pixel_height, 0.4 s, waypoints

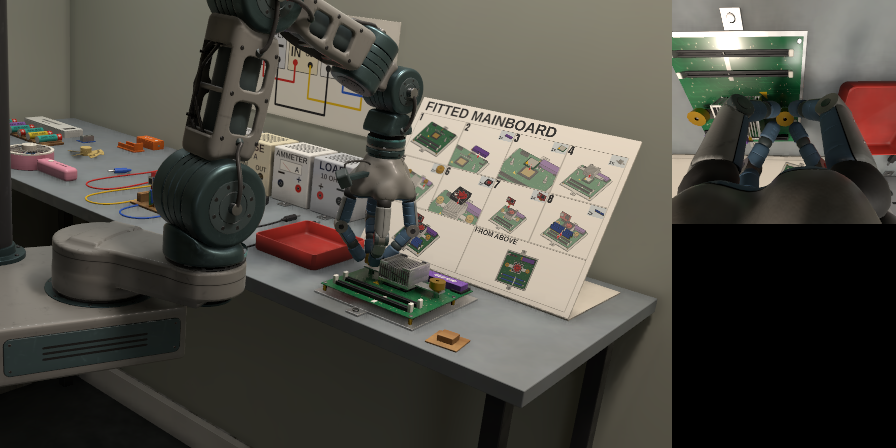R 99 415 1232, 0 100 1, -8 -1 100, 24, tips 0 -20 157, 21 0 157, 0 23 157, -22 0 157. Base. Camera 469, 3 29 96, 100 -9 0

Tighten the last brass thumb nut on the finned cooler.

R374241070500500500503t500497500i501500500m500500500r499500500 B500500500
